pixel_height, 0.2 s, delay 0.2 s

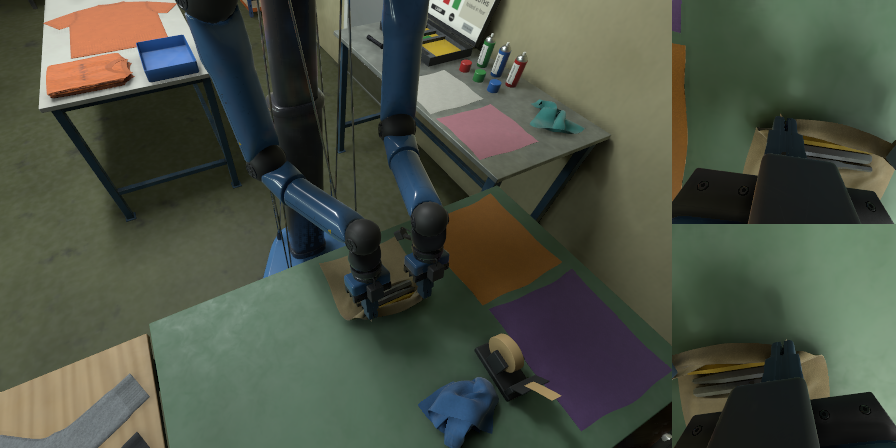R 97 787 362, 14 94 -30, -90 0 -43, 2. L 236 787 419, 12 96 -25, -91 0 -42, 2. Base. Camera 1007, 1 78 63, 100 -2 0

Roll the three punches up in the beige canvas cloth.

R367306216483500491498 L420284219480500492502 B500500500
